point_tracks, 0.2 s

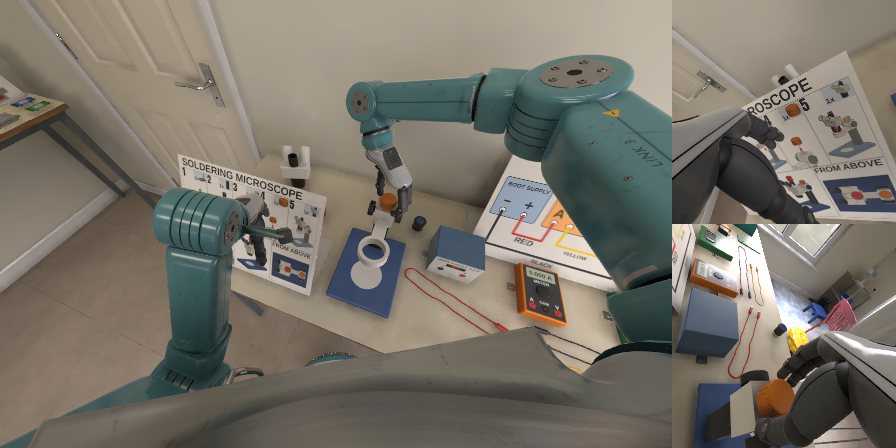R 128 -57 549, 0 57 82, 49 72 -50, 51, tips 15 14 124, 21 79 125, 4 80 125. L -154 22 477, 0 57 82, 16 81 -56, 96, tips 15 12 123, 21 -106 124, 4 -106 125. Base. Camera 647, 0 -57 -82
0: (399.3, 159.7, 0.451)
1: (379.3, 190.1, 0.567)
2: (397.0, 209.5, 0.531)
3: (0.015, 0.014, 0.124)
4: (0.021, 0.079, 0.125)
5: (0.004, 0.080, 0.125)
10: (242.8, 195.1, 0.379)
11: (261.2, 258.4, 0.445)
12: (262.3, 212.0, 0.510)
13: (0.015, 0.012, 0.123)
14: (0.021, -0.106, 0.124)
15: (0.004, -0.106, 0.125)
base: (0.000, 0.000, 0.000)

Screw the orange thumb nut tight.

0: (399.2, 159.4, 0.451)
1: (379.2, 189.7, 0.567)
2: (397.0, 209.2, 0.532)
3: (0.016, 0.013, 0.124)
10: (242.8, 195.1, 0.379)
11: (261.2, 258.3, 0.445)
12: (262.3, 211.9, 0.510)
